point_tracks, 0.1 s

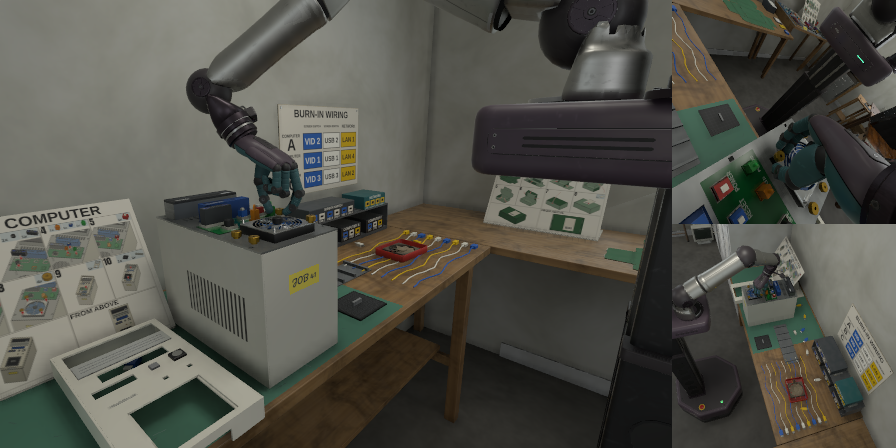R -108 -32 687, 0 96 26, 98 5 -21, 22, tips 15 28 124, 24 65 125, 6 65 125, -10 41 66, -22 39 59. Base. Camera 422, 0 -97 -26
0: (274.5, 141.1, 0.656)
1: (267.2, 205.7, 0.692)
2: (288.0, 206.6, 0.683)
3: (0.015, 0.028, 0.124)
4: (0.024, 0.065, 0.125)
5: (0.006, 0.065, 0.125)
6: (-0.010, 0.041, 0.066)
7: (-0.022, 0.039, 0.059)
base: (0.000, 0.000, 0.000)

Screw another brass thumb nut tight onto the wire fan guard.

0: (274.4, 141.1, 0.656)
1: (269.4, 205.8, 0.691)
2: (285.5, 206.6, 0.684)
3: (0.015, 0.033, 0.124)
4: (0.024, 0.061, 0.125)
5: (0.006, 0.060, 0.125)
6: (-0.010, 0.041, 0.065)
7: (-0.021, 0.039, 0.060)
